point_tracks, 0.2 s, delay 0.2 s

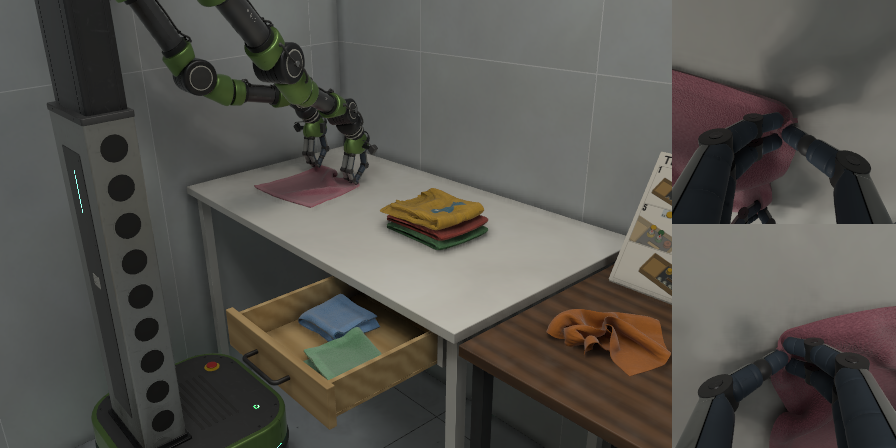R 60 -140 2103, -3 93 38, -68 26 -68, 0, tips 0 -5 141, 12 8 144, -12 8 144. L -60 -203 2225, 7 95 30, 66 -26 71, 0, tips 0 6 142, 12 -9 145, -12 -8 145. Base. Camera 1479, -5 -92 -38
0: (355.7, 140.9, 2.058)
1: (356.3, 177.6, 2.110)
2: (352.1, 179.0, 2.097)
3: (0.000, -0.005, 0.141)
4: (0.012, 0.008, 0.144)
5: (-0.012, 0.008, 0.144)
10: (314.0, 125.3, 2.190)
11: (318.8, 160.9, 2.232)
12: (314.7, 162.1, 2.218)
13: (0.000, 0.006, 0.142)
14: (0.012, -0.009, 0.145)
15: (-0.012, -0.008, 0.145)
base: (0.000, 0.000, 0.000)

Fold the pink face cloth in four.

0: (357.0, 141.4, 2.051)
1: (357.5, 178.1, 2.104)
2: (353.1, 179.4, 2.091)
3: (0.000, 0.008, 0.134)
4: (0.012, -0.005, 0.139)
5: (-0.012, -0.005, 0.139)
10: (314.8, 122.6, 2.185)
11: (319.7, 158.2, 2.229)
12: (315.5, 159.5, 2.215)
13: (0.000, -0.009, 0.134)
14: (0.012, 0.006, 0.138)
15: (-0.012, 0.005, 0.138)
